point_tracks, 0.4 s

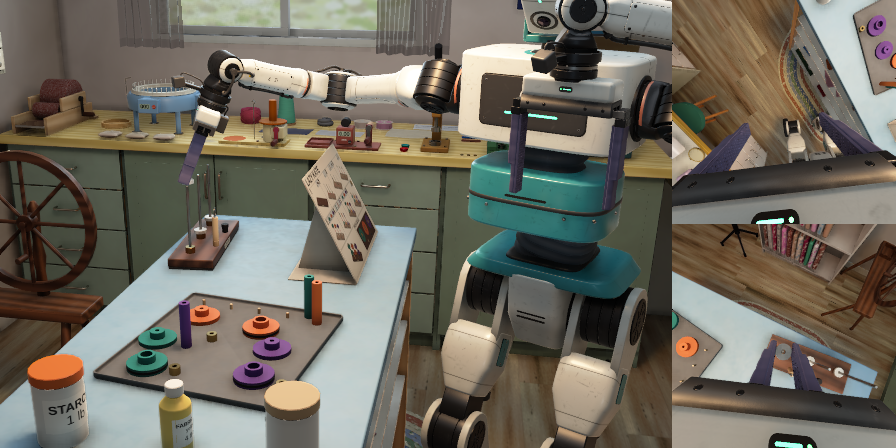R -335 -106 1738, -38 89 24, -14 -31 94, 28. L 327 -47 1138, -1 95 32, -81 -20 55, 128. Base. Camera 1419, 1 -95 -32
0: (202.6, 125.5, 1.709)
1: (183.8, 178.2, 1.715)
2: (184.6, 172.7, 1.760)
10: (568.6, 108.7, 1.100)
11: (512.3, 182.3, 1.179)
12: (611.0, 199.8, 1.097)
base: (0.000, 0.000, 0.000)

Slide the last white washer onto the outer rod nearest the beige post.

0: (203.6, 146.6, 1.724)
1: (185.1, 196.9, 1.743)
2: (185.5, 194.4, 1.762)
10: (568.5, 108.7, 1.100)
11: (512.2, 182.2, 1.179)
12: (610.9, 199.8, 1.097)
